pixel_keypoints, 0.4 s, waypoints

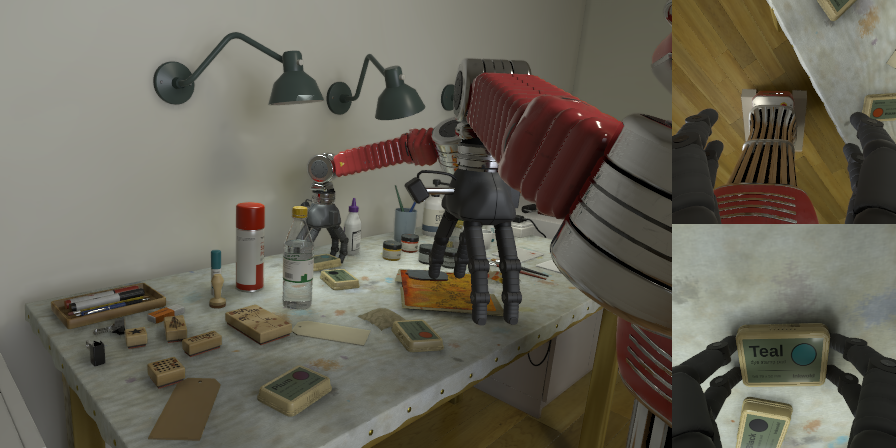R -39 91 1280, -5 97 23, 78 -11 62, 86, tips 18 -52 147, 18 50 146, -18 50 146, -18 -51 146. L 165 80 617, -4 97 23, -15 -23 96, 126, tips 18 74 147, 18 -74 147, -18 -74 147, -18 74 147. Camera 401, 5 -97 -23

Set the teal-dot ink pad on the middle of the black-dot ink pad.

R493462488476535491504528485t500515500i500475498m500475498r500527498 L641451499609566499657629499
